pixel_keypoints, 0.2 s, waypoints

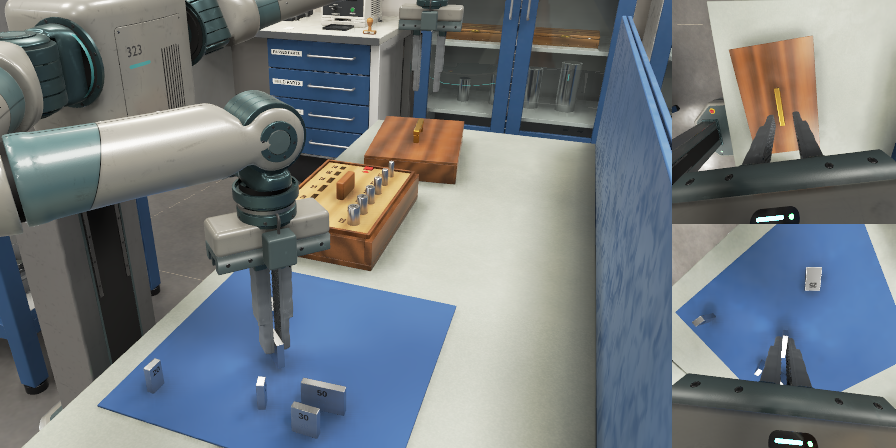R -74 137 715, 0 89 45, 90 -20 39, 8. L 198 -304 1307, 0 89 45, 97 11 -21, 32. Base. Camera 484, 0 -89 -45

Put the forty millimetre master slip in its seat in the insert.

R435486505432622507448617502 L593207500600293500577291500 B500500500
